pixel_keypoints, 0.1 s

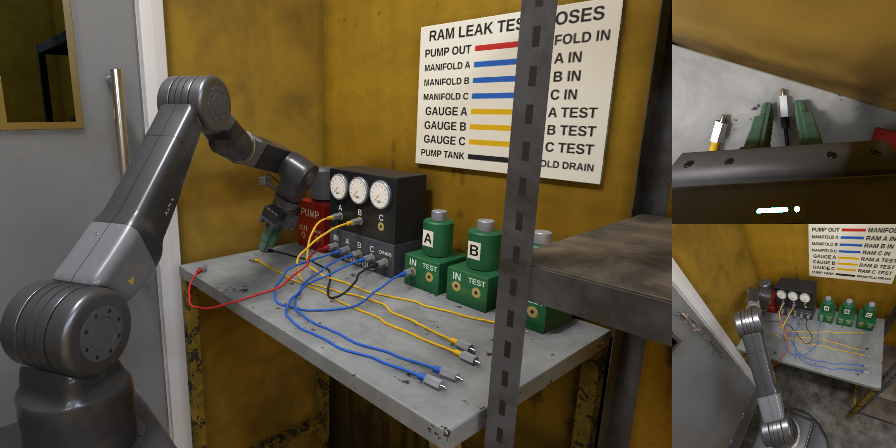R -181 53 1312, -41 81 42, 49 -20 85, 25. Base. Camera 376, 0 -97 -23

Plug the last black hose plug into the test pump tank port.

R447477502425534503435528502 B500500500
